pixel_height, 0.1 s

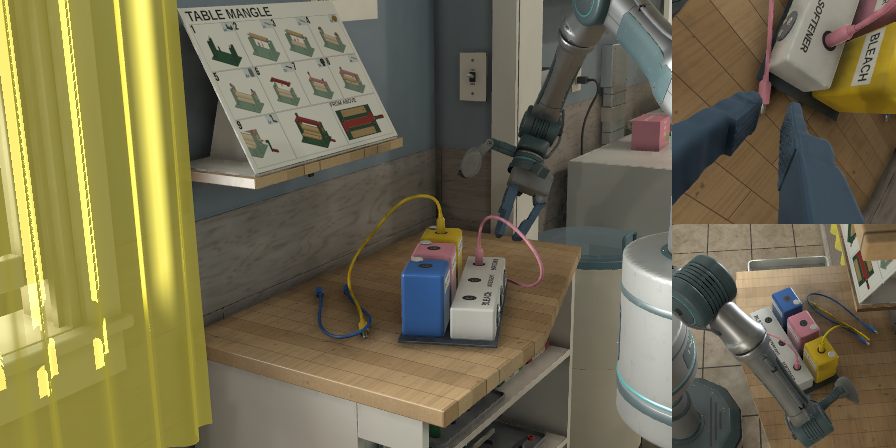R 328 497 1793, -39 81 -45, -92 -38 11, 21. Base. Camera 596, -1 25 97, 100 4 0

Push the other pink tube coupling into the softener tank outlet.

R500242076517492496500 B500500500
